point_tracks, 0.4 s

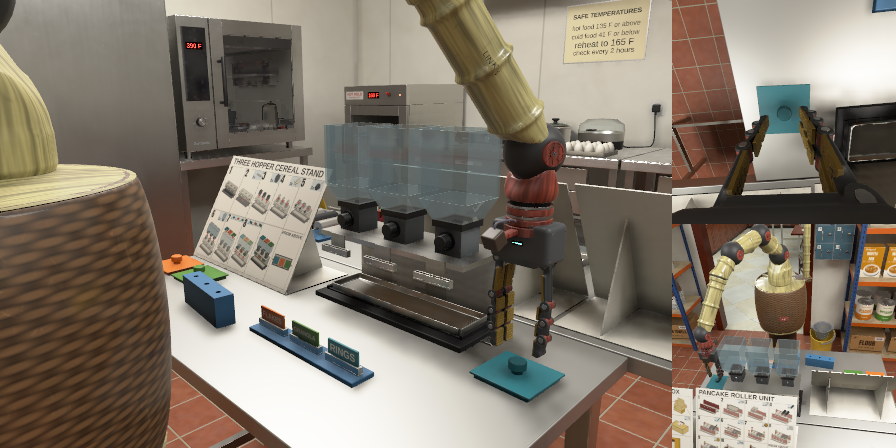R 278 169 795, 1 97 24, -64 -17 75, 50. Base. Camera 435, -2 -97 -24
0: (525.0, 258.7, 0.766)
1: (540.8, 342.7, 0.769)
2: (499.3, 327.3, 0.821)
base: (0.000, 0.000, 0.000)

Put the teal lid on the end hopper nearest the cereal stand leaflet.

0: (523.1, 276.9, 0.771)
1: (536.2, 359.0, 0.777)
2: (499.8, 344.3, 0.824)
